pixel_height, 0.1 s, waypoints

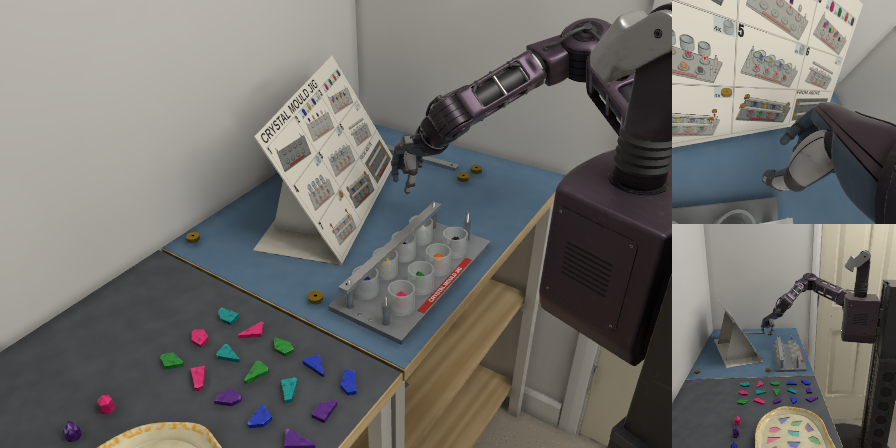R 94 653 1085, -18 98 -8, -39 1 92, 23, tips 12 14 105, 13 63 105, 5 36 62, -8 33 55, -18 33 50. Base. Camera 759, -3 57 82, 100 6 0

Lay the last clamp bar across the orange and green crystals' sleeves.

R403166106498524510491t500506499i500496500m500500501r500501500l500500500
